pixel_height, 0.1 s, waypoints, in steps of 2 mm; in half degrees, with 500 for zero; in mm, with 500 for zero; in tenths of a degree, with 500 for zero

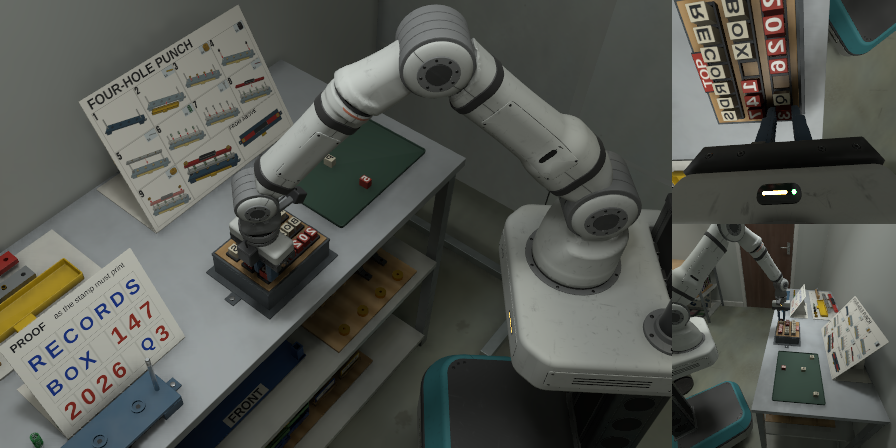R -118 1102 853, 1 99 11, 77 6 -64, 21. Base. Camera 1948, 1 75 66, 100 -1 0

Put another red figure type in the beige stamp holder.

R265268421488500501479 B499500500
